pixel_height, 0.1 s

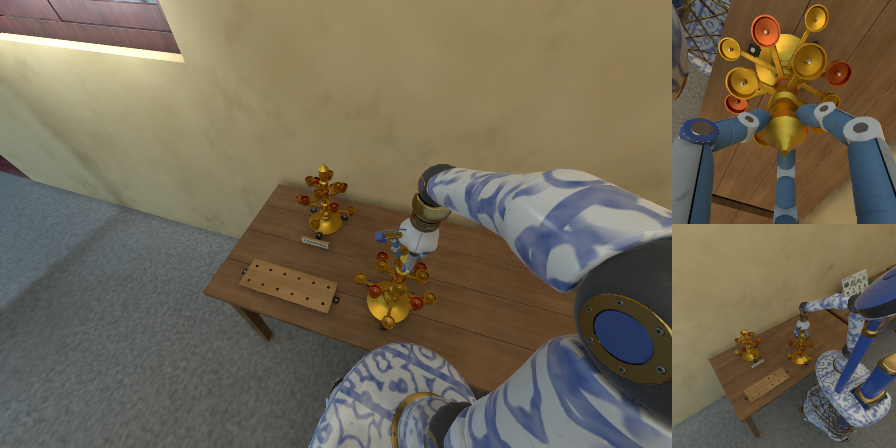R 185 533 318, 0 100 0, 34 0 94, 30, tips 0 -23 146, 22 9 146, -19 13 146. Base. Camera 828, 0 78 63, 100 0 0

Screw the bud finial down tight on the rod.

R406258294500498500485t500525487i465488478m525479481 B500500500
